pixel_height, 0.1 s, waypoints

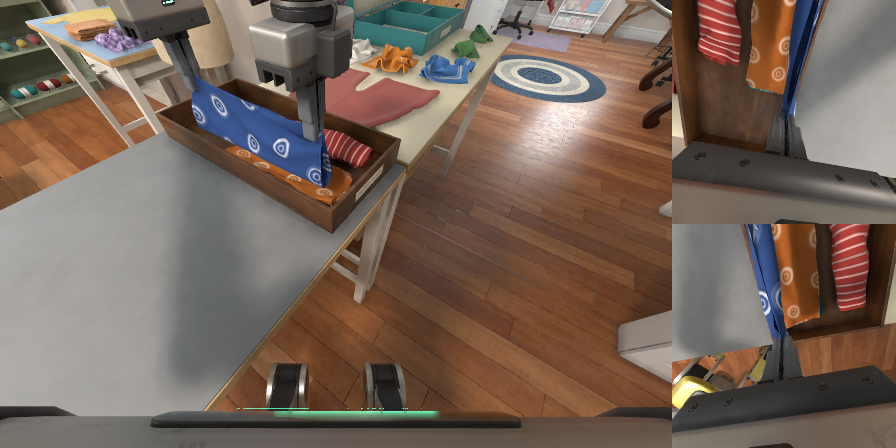R -31 184 305, -1 100 0, 56 0 83, 2. L -249 184 452, 0 100 0, -56 0 -83, 2. Base. Head 0 53. Camera 351, 0 80 61, 100 0 0

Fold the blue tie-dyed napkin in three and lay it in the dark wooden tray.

R315139150500500500498 L198092149500500500498 B500500499 E498498
